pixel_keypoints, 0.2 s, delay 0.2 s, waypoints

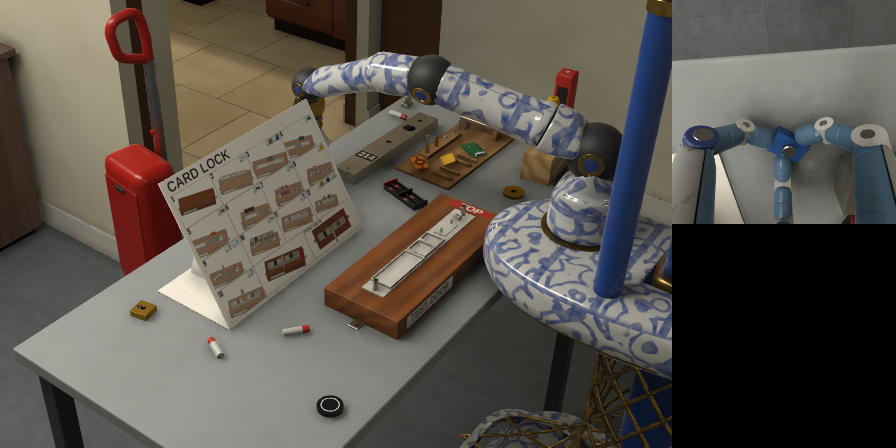R -60 -93 2174, 0 82 57, 95 -18 27, 24, tips 0 -19 132, 19 10 132, -18 9 132. Base. Camera 1151, 0 -83 -56

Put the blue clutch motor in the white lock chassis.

R473360496467431497479428495t500503498i491498496m509497496 B500499500
